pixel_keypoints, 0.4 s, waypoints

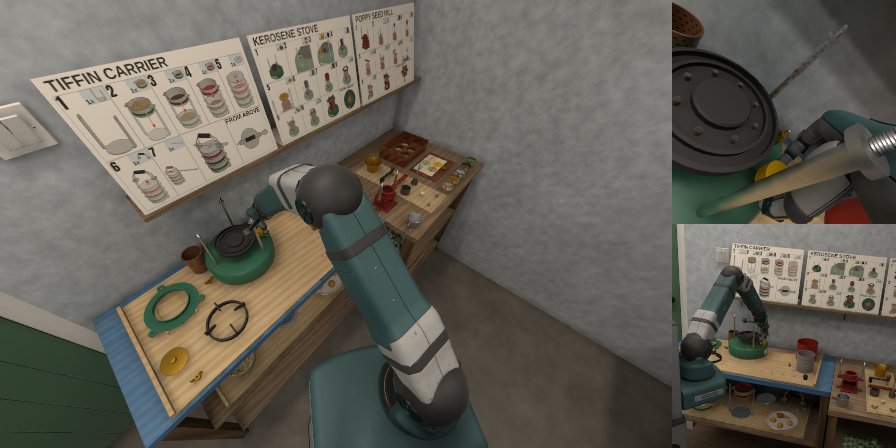R -269 18 872, 4 63 77, -69 -55 48, 22, tips 15 21 124, 15 72 125, 6 43 74. Base. Camera 773, 0 -66 -75

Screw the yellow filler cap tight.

R415472500427509505423503494t501518496i502479495m500500497 B500500500
